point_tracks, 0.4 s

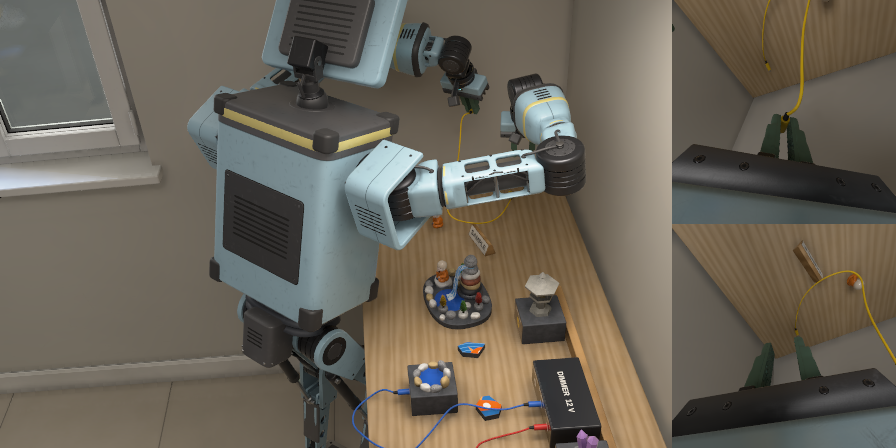R 473 -183 2049, 15 61 78, -98 -4 22, 30. L 361 -308 2142, 34 51 79, -80 -29 53, 11. Base. Camera 1398, -10 -79 -60
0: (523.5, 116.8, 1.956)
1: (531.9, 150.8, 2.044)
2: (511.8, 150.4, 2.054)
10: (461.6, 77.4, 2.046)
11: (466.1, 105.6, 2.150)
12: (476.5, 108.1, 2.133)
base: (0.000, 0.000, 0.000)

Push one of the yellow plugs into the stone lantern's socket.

0: (523.5, 116.9, 1.955)
1: (531.9, 150.9, 2.043)
2: (511.9, 150.5, 2.054)
10: (461.7, 77.5, 2.046)
11: (467.9, 106.1, 2.147)
12: (474.8, 107.8, 2.136)
base: (0.000, 0.000, 0.075)
